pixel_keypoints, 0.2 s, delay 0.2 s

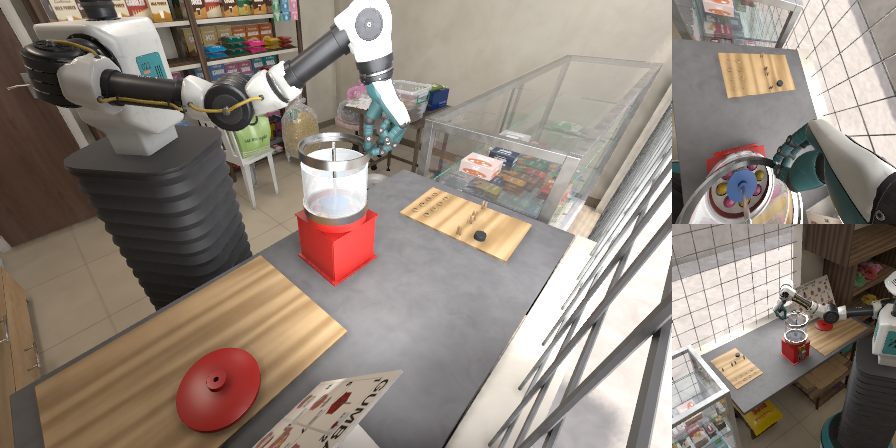R 77 -162 639, -37 72 59, 93 33 19, 0, tips 16 38 124, 23 52 125, 7 52 125, -10 43 56, -22 42 51. Base. Camera 584, -3 -79 -61

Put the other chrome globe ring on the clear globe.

R556300497528383503537388501t501516494i499496498m499492496r500500500l500500500 B500500500
